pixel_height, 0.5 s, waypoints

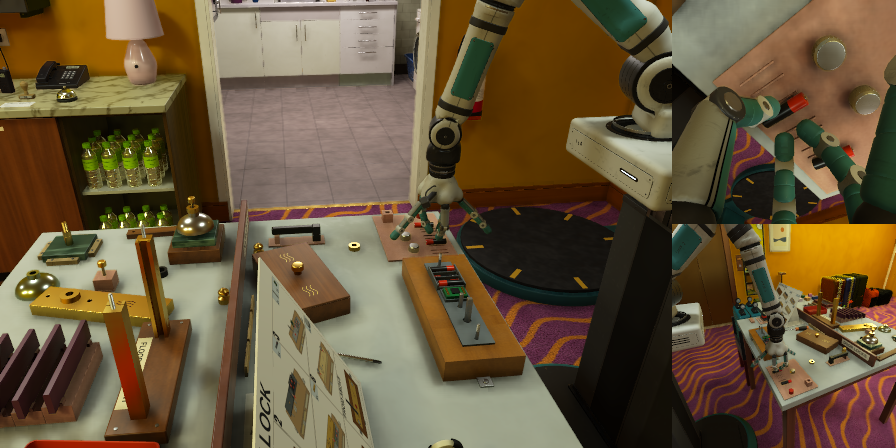R 240 623 1141, 0 100 0, -11 0 99, 23, tips 0 -19 146, 113 -37 129, 12 16 147, -11 16 147, -113 -36 129. Base. Camera 662, 0 47 88, 100 1 0

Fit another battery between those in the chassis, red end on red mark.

R435238013500501500499t500501500i500500500m500500500r500500500l500500500 B500500500
